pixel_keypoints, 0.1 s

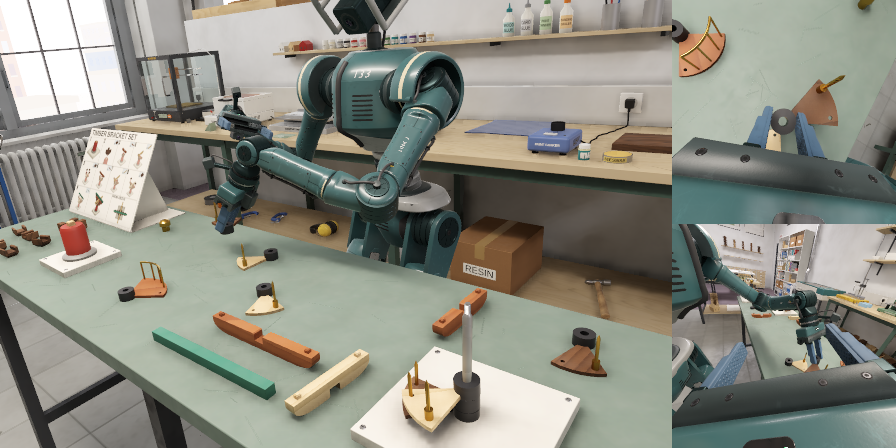R -236 -255 1365, 43 35 -83, -86 -12 -50, 110. L -267 -1 1209, -41 77 49, 36 -36 86, 32. Base. Camera 498, -8 -93 -35

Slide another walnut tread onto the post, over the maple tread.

R401347500 L413430467398490458391500463 B500500500
